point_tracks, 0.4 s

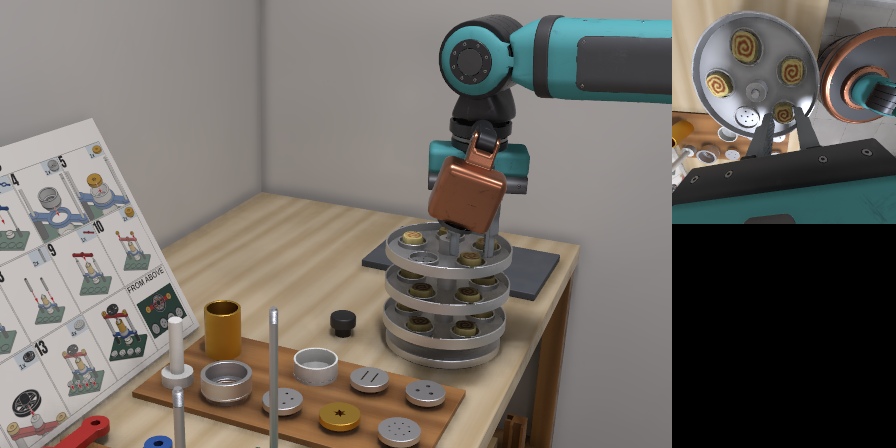R 161 25 1049, -2 94 35, 99 5 -9, 29. Camera 536, 2 -94 -35
0: (478.0, 146.1, 1.007)
1: (449.8, 242.9, 1.051)
2: (491.3, 245.1, 1.047)

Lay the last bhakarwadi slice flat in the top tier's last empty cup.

0: (474.6, 105.3, 1.057)
1: (447.1, 198.7, 1.102)
2: (486.7, 201.8, 1.095)
